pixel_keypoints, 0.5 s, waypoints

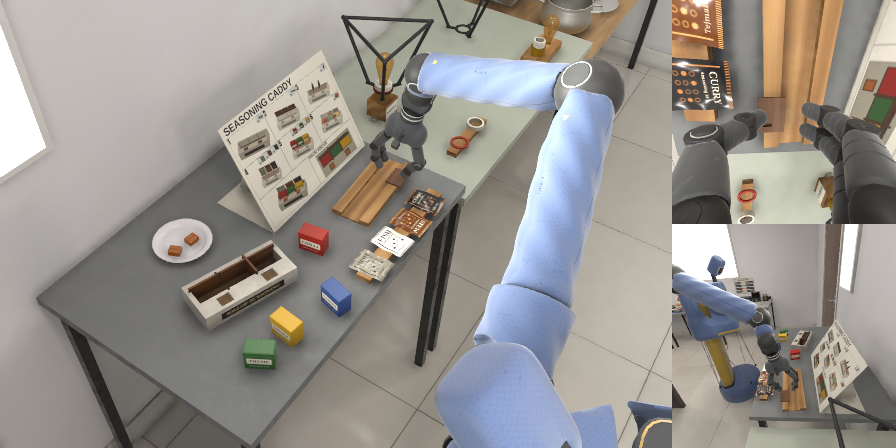R 153 -157 1905, -18 60 78, -84 -50 19, 44, tips 0 -34 177, 15 32 178, -15 32 178. Base. Camera 1333, 0 -69 -72

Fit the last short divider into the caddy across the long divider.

R569377510568433510546414510t500500500i500500500m500500500 B500500500
